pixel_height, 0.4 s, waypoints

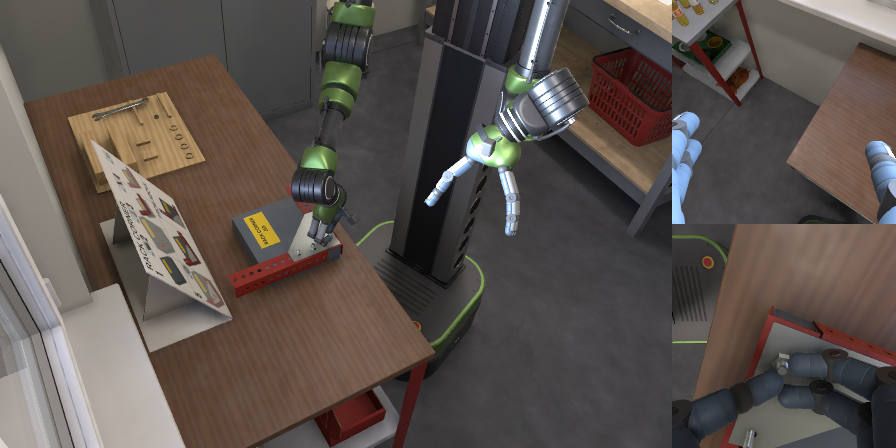R 28 1165 1009, -2 100 0, -56 -1 -83, 0, tips 0 -9 128, 12 12 131, -12 2 128. L 270 795 753, -27 77 -59, -84 11 52, 126, tips 0 75 145, 12 -74 147, -12 -74 147. Base. Camera 1229, 3 74 67, 100 -4 0

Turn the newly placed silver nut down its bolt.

R329235063499635498500t500507496i500493496m500499500 L471211434 B500500500
